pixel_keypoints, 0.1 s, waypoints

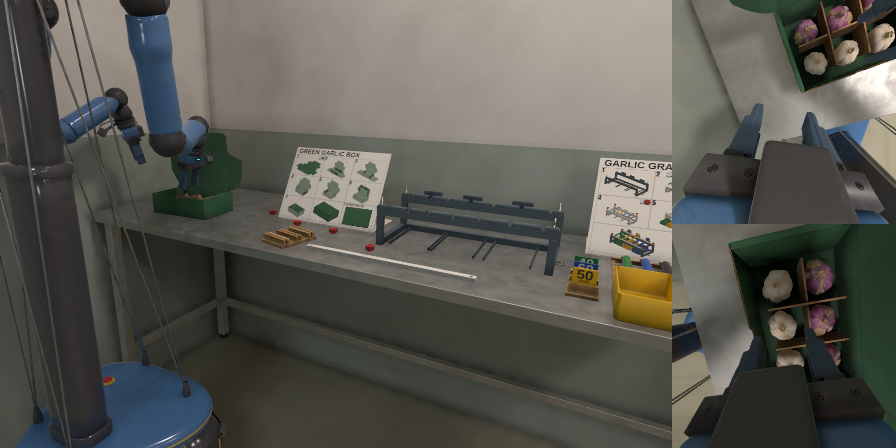R -550 -148 1672, -27 88 39, 43 -26 87, 53. L -729 -242 1664, 14 86 50, 55 35 -76, 52. Base. Camera 435, 1 -96 -27

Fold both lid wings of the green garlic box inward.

R374358473369408489379400481 L312337562322385561329376557 B500500500
